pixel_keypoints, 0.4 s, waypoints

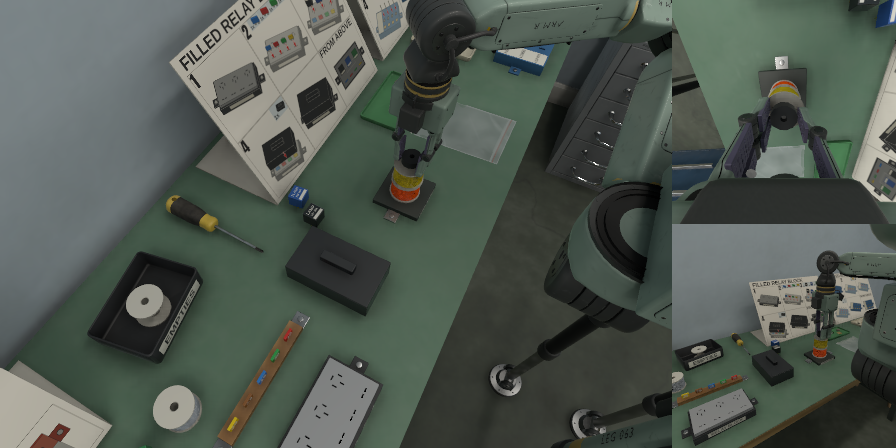R 127 -115 753, 1 52 85, -84 -46 29, 35. Base. Camera 694, -1 -53 -85

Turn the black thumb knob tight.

R587310492594406489556379496 B500500500
